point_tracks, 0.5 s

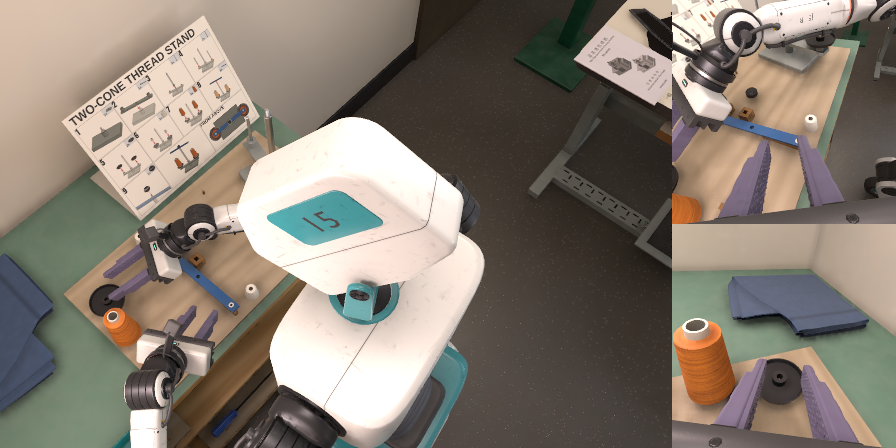R -484 132 1360, -80 52 30, -37 -82 44, 44. L -268 184 1254, 14 -33 93, 98 18 -9, 34. Base. Camera 1334, 1 -48 -88
0: (151.7, 255.5, 1.323)
1: (116.0, 296.2, 1.346)
2: (109.7, 271.0, 1.373)
10: (179.3, 345.1, 1.142)
11: (214.7, 317.0, 1.251)
12: (189.0, 311.9, 1.256)
base: (0.000, 0.000, 0.000)

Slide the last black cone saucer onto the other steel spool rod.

0: (150.5, 259.3, 1.332)
1: (115.1, 299.6, 1.355)
2: (108.8, 274.5, 1.382)
10: (179.3, 345.2, 1.142)
11: (214.7, 317.0, 1.251)
12: (189.0, 311.9, 1.256)
